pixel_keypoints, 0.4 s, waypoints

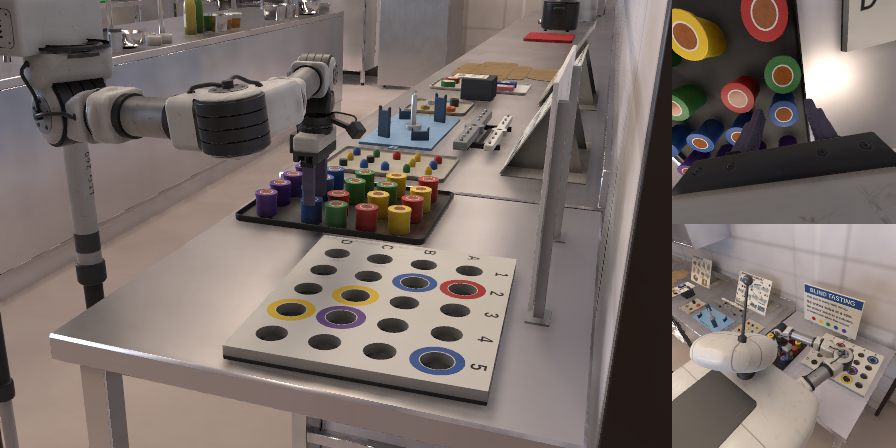R -39 -56 1389, -2 94 35, -29 33 -90, 56. Base. Camera 487, 2 -94 -34

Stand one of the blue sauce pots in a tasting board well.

R479378506481467494474477518 B500500500
